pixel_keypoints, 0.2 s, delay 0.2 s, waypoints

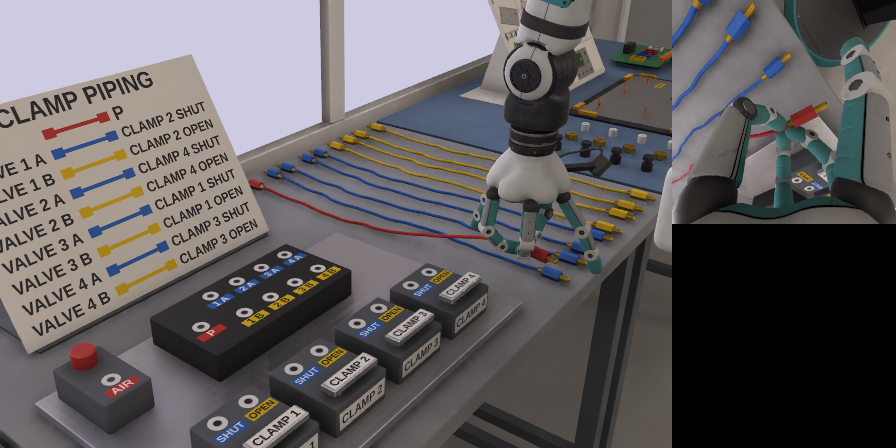R 251 37 1039, 1 89 45, -70 33 -64, 2, tips 0 -9 134, 93 -30 144, 5 7 133, -6 7 134, -91 -29 145. Base. Camera 558, -1 -89 -45

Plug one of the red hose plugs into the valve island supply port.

R696310450690441452680445457t500509493i498501501m495493494r506494494l500500500 B500500500
